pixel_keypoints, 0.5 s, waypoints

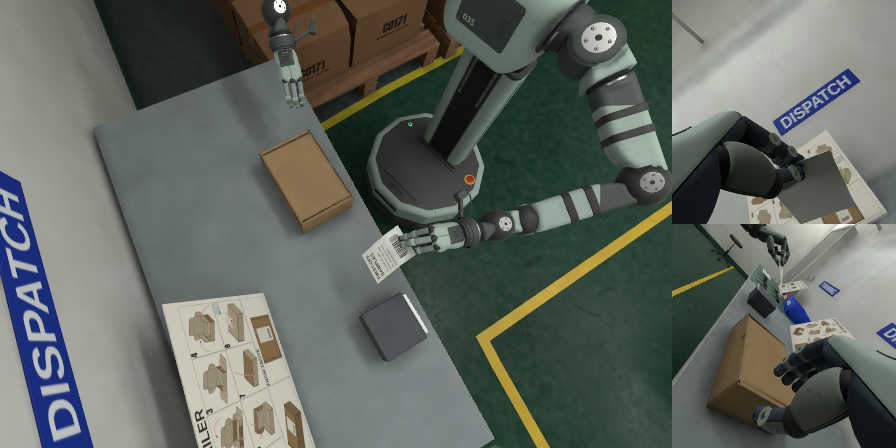R -97 -326 980, 8 62 78, 19 76 -62, 35, tips 12 15 105, 18 63 105, 4 63 105, -10 64 102. L 144 36 796, -88 25 41, 42 -1 91, 0, tips 13 -33 104, 20 -41 105, 6 -45 105, -8 -36 47. Base. Camera 977, 3 -31 -95

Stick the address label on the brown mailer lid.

R454243500t500500500i500500500m500499500r500499500 L585446532532469531530469531t501495499i499502499m500502499r500500500 B500500500
